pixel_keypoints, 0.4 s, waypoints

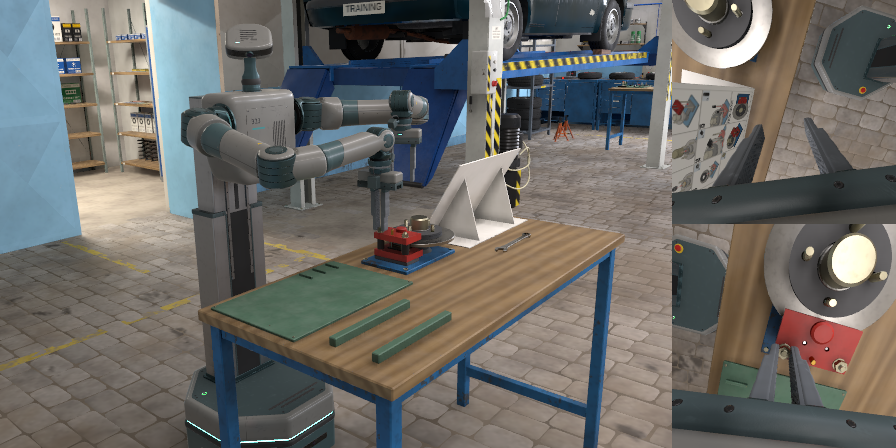R 133 6 1899, 3 96 26, 82 12 -55, 16. L 226 -159 2178, 3 96 26, -95 -5 31, 60. Base. Camera 621, -3 -96 -27

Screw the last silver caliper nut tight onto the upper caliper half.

R543443500536500499550503501 L564377500553429500576430500 B500500500
